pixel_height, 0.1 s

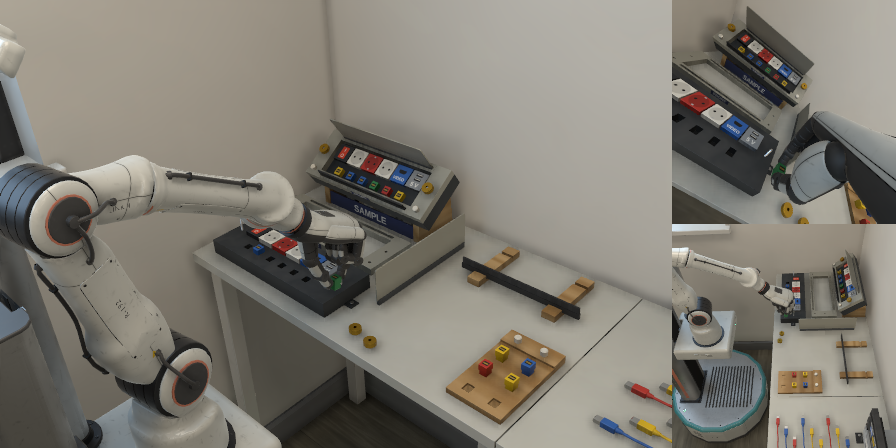R -69 838 1185, 6 100 4, 73 -7 68, 4, tips 22 50 176, 22 86 177, 10 64 89, -14 61 79, -31 59 72. Base. Camera 929, -4 52 85, 100 8 0

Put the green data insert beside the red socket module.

R315265091501500501496t501515495i502486496m500499501r500500500l501500500
